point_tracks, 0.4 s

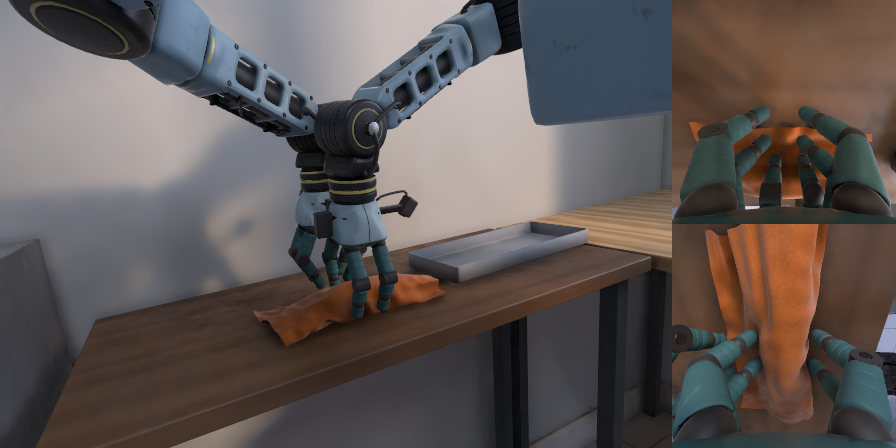R 30 96 520, 6 95 29, 38 25 -89, 54, tips 19 -35 131, 19 35 131, -19 35 131, -19 -35 131. L -10 77 596, 9 97 23, 92 -17 35, 29, tips 19 23 131, 19 -22 131, -19 -22 131, -19 22 131. Base. Camera 216, -11 -98 -18
0: (352.9, 208.5, 0.485)
1: (346.1, 282.5, 0.553)
2: (369.5, 304.9, 0.488)
3: (0.019, -0.035, 0.131)
4: (0.019, 0.035, 0.131)
5: (-0.019, 0.035, 0.131)
6: (-0.019, -0.035, 0.131)
10: (321.2, 196.8, 0.569)
11: (342.8, 268.9, 0.605)
12: (313.9, 275.5, 0.588)
13: (0.019, 0.023, 0.131)
14: (0.019, -0.022, 0.131)
15: (-0.019, -0.022, 0.131)
16: (-0.019, 0.022, 0.131)
base: (0.000, 0.000, 0.000)

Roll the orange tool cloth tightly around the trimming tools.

0: (352.9, 208.5, 0.485)
1: (346.1, 282.6, 0.553)
2: (369.5, 304.9, 0.488)
3: (0.019, -0.034, 0.131)
4: (0.019, 0.034, 0.131)
5: (-0.019, 0.034, 0.131)
10: (327.5, 207.8, 0.572)
11: (349.0, 278.7, 0.608)
12: (319.8, 285.8, 0.591)
14: (0.019, -0.023, 0.131)
15: (-0.019, -0.023, 0.131)
16: (-0.019, 0.023, 0.131)
base: (0.000, 0.000, -0.001)
